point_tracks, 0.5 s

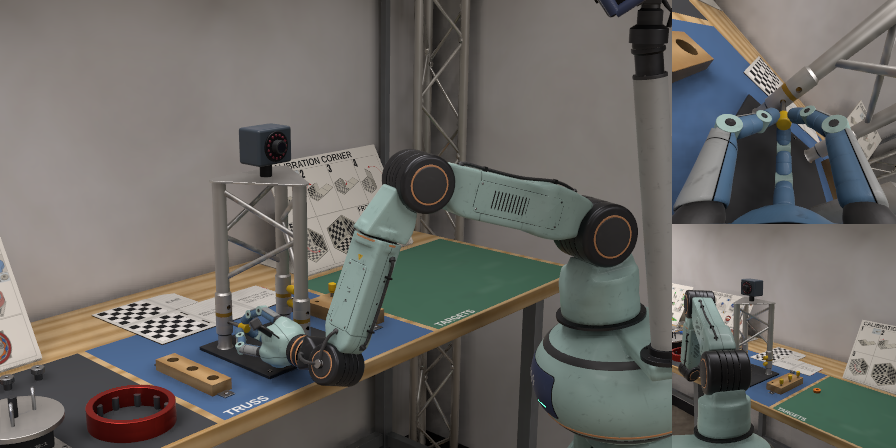R -172 201 1766, -69 -17 71, 68 -49 54, 12, tips 0 -14 146, 12 6 146, -12 7 146. Base. Camera 698, -1 -97 -25
0: (286.2, 344.0, 1.681)
1: (239.6, 332.0, 1.757)
2: (251.7, 322.8, 1.775)
3: (0.000, -0.014, 0.146)
4: (0.012, 0.006, 0.146)
5: (-0.012, 0.007, 0.146)
base: (0.000, 0.000, 0.000)

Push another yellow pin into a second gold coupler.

0: (274.6, 339.6, 1.702)
1: (231.1, 326.2, 1.781)
2: (238.7, 320.5, 1.792)
3: (0.000, -0.002, 0.139)
4: (-0.005, -0.002, 0.136)
5: (0.005, -0.003, 0.135)
